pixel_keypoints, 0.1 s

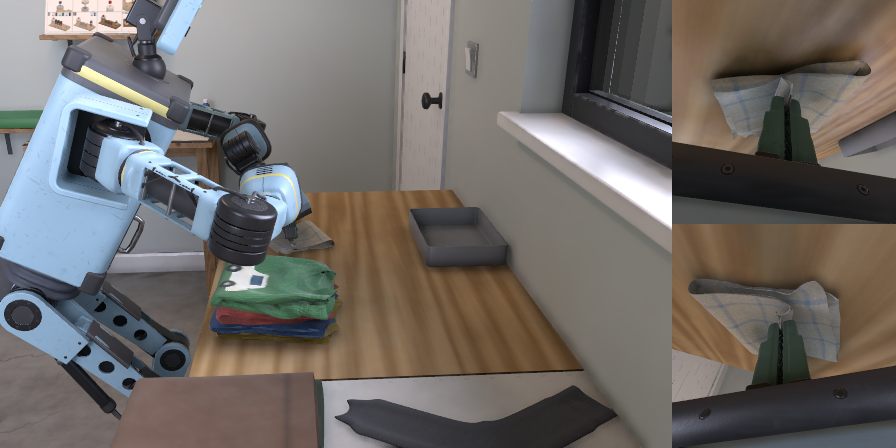R -103 24 1513, 11 54 84, -86 47 -18, 2. L -131 -2 1589, 49 87 -2, 86 -48 19, 3. Base. Camera 602, 0 -93 -36

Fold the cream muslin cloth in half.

R444472499456513498451516499 L420435498450494500439503498 B500500500
